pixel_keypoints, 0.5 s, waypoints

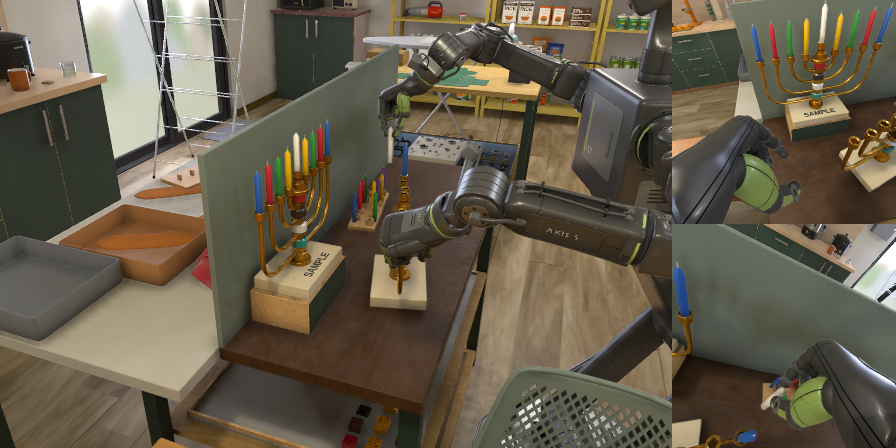R 130 -220 1367, -11 94 31, -79 -27 55, 1, tips 15 35 124, 17 56 125, 7 45 63, -10 43 56, -22 42 51. L 119 49 955, 12 55 82, 97 10 -21, 20, tips 15 -23 124, 15 -71 126, 7 -43 74, -10 -40 66, -22 -39 60. Base. Camera 1542, 0 -89 -45

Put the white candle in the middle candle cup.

R569282390567369393560368388t501510497i501491497m500500500r500499500l501500500 L569481500581544501560541500t500500500i500500499m500500500r500500500l500500500
